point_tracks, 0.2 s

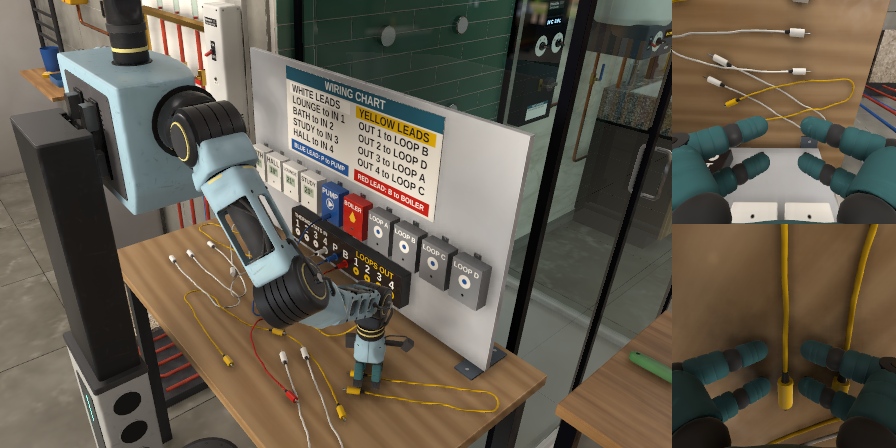R 75 346 1211, 1 88 48, -18 48 -86, 24, tips 19 -20 109, 19 20 109, -19 20 109, -19 -20 109. L -341 -103 1580, 2 86 50, -63 -38 68, 24, tips 19 20 109, 19 -20 109, -19 -20 109, -19 20 109. Base. Camera 884, 1 -87 -49
0: (369.5, 336.8, 1.153)
1: (369.8, 371.6, 1.230)
2: (367.3, 386.0, 1.192)
3: (0.019, -0.020, 0.109)
4: (0.019, 0.020, 0.109)
5: (-0.019, 0.020, 0.109)
6: (-0.019, -0.020, 0.109)
10: (212.0, 148.9, 1.519)
11: (213.8, 185.0, 1.595)
12: (221.1, 190.1, 1.565)
13: (0.019, 0.020, 0.109)
14: (0.019, -0.020, 0.109)
15: (-0.019, -0.020, 0.109)
16: (-0.019, 0.020, 0.109)
base: (0.000, 0.000, 0.000)

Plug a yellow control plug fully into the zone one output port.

0: (369.2, 338.0, 1.155)
1: (369.7, 372.5, 1.232)
2: (367.2, 387.1, 1.194)
4: (0.019, 0.021, 0.109)
10: (211.8, 148.9, 1.520)
11: (213.7, 185.0, 1.595)
12: (221.0, 190.1, 1.565)
13: (0.019, 0.021, 0.109)
14: (0.019, -0.021, 0.109)
15: (-0.019, -0.021, 0.109)
16: (-0.019, 0.021, 0.109)
